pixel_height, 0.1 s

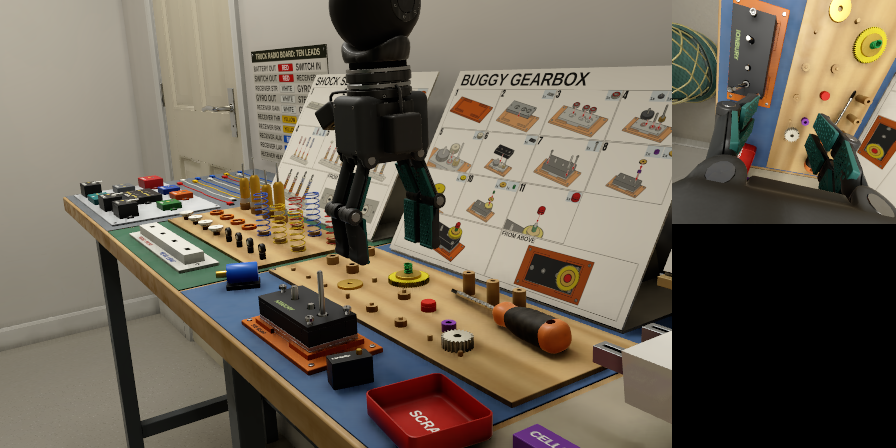R 42 183 677, 1 100 1, 89 -1 46, 72. Camera 291, -1 24 97, 100 6 0

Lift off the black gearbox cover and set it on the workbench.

R336234111500496500500
